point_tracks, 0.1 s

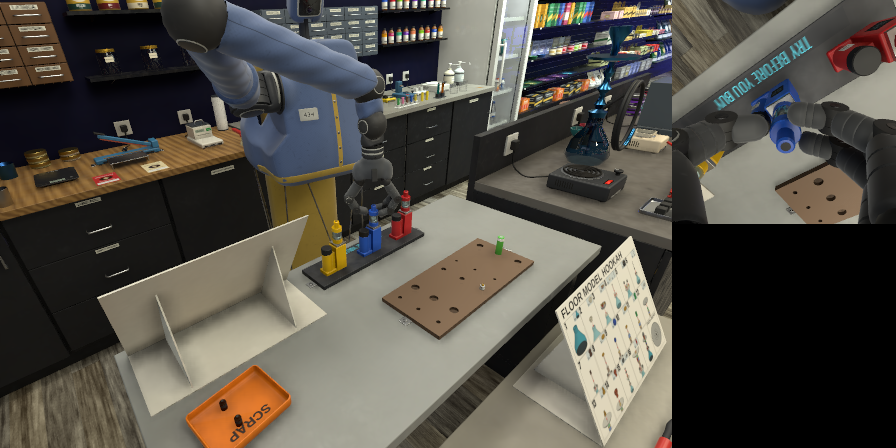R 109 -31 1100, 5 88 47, 100 -6 0, 22, tips 0 -26 158, 15 12 157, -15 25 161. Base. Camera 640, -5 -88 -48
0: (371.6, 174.6, 1.043)
1: (364.8, 213.1, 1.100)
2: (378.9, 212.2, 1.100)
3: (0.000, -0.026, 0.158)
4: (0.015, 0.012, 0.157)
5: (-0.015, 0.025, 0.161)
base: (0.000, 0.000, 0.000)

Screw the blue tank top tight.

0: (372.2, 174.9, 1.039)
1: (362.5, 213.6, 1.096)
2: (382.4, 212.4, 1.096)
3: (0.000, -0.030, 0.158)
4: (0.015, 0.035, 0.159)
5: (-0.015, 0.030, 0.160)
